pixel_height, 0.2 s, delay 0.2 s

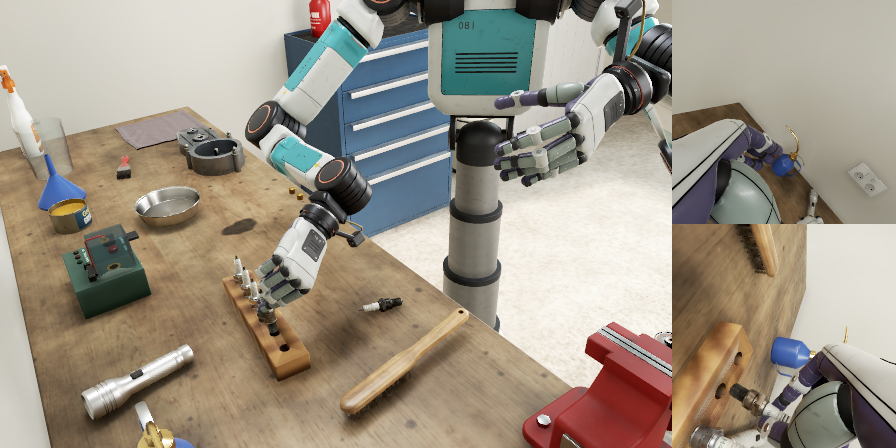R -149 524 664, -81 58 -9, 12 0 -99, 0, tips 24 36 122, 21 55 121, 6 30 89, -8 25 78, -18 28 74. L 185 254 628, -93 23 28, 24 -19 95, 93, tips 15 10 122, 21 -103 119, 4 -105 123, -13 -106 119, -28 -102 98. Camera 621, -4 51 86, 100 7 0

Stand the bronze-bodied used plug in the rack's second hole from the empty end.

R260303096509498494500t500510497i499492497m500500501r499500499l502500500 L505127368500500500500
